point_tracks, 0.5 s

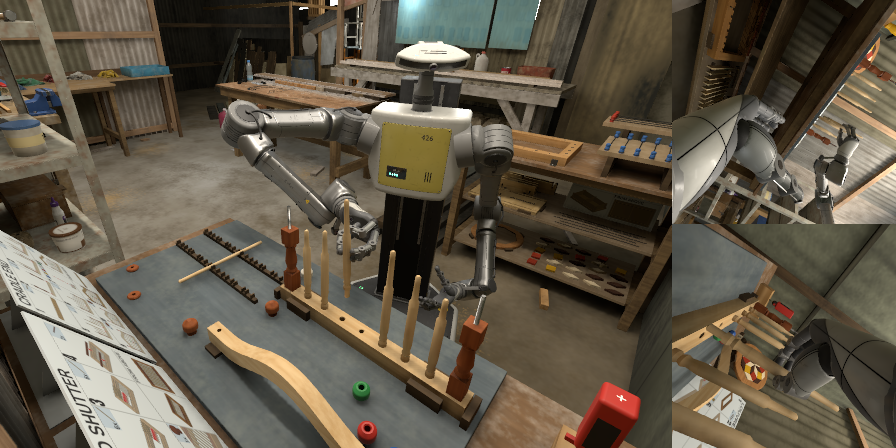R 27 61 790, -40 49 -77, 92 20 -35, 13, tips 16 36 134, 26 65 135, 7 65 135, -11 47 60. L 321 202 1205, -62 -63 -47, 51 -77 37, 104, tips 9 10 133, 25 -112 135, 6 -113 135, -11 -113 131. Base. Camera 1395, 2 -87 -49
0: (365.6, 223.6, 0.883)
1: (340.2, 249.0, 0.796)
2: (354.2, 252.5, 0.785)
3: (0.016, 0.036, 0.134)
4: (0.026, 0.065, 0.135)
5: (0.007, 0.065, 0.135)
6: (-0.011, 0.047, 0.060)
10: (448.2, 302.5, 1.261)
11: (438.7, 268.2, 1.228)
12: (423.4, 299.3, 1.182)
13: (0.009, 0.010, 0.133)
14: (0.025, -0.112, 0.135)
15: (0.006, -0.113, 0.135)
16: (-0.011, -0.113, 0.131)
base: (0.000, 0.000, 0.000)

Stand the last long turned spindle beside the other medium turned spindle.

0: (365.2, 241.0, 0.853)
1: (340.8, 267.5, 0.761)
2: (349.6, 270.0, 0.754)
3: (0.016, 0.052, 0.129)
4: (0.024, 0.056, 0.132)
5: (0.006, 0.056, 0.132)
6: (-0.011, 0.046, 0.061)
10: (448.1, 302.5, 1.261)
11: (438.6, 268.2, 1.228)
12: (423.3, 299.2, 1.182)
